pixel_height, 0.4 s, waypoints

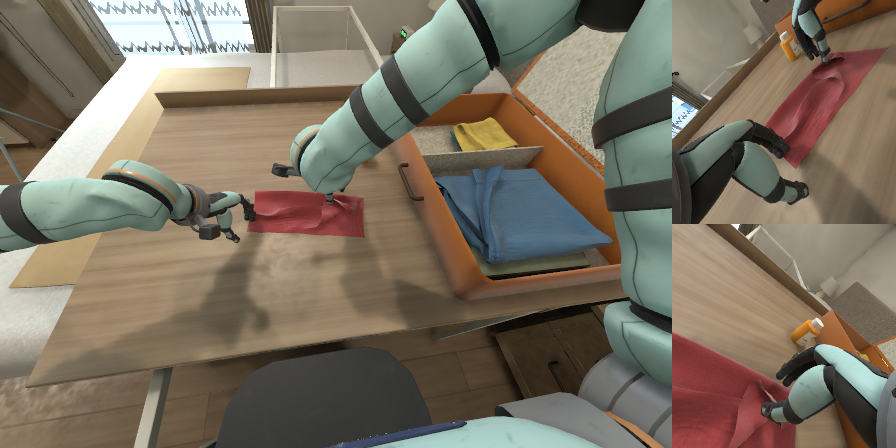R 9 384 337, -3 100 1, 39 1 92, 32, tips 13 15 105, 18 60 105, 4 60 105. L -184 403 253, 11 99 -11, -27 -7 -96, 44, tips 12 -11 105, 18 -67 105, 4 -68 105. Base. Head -9 46. Camera 430, 2 84 55, 100 -3 0

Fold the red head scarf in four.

R333198024504507498496t500503500i499499500m500500500 L242226027500500500499t500500500i500500500m500500500 B500500500
